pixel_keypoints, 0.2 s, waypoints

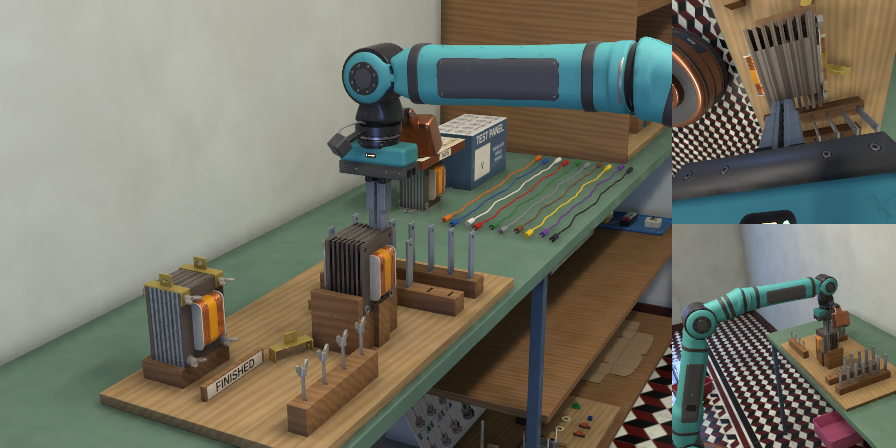R 66 -6 1451, 2 95 31, -86 -14 50, 5. Base. Camera 653, -3 -95 -31

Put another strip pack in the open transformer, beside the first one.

R541379500551494498532490501 B500500500
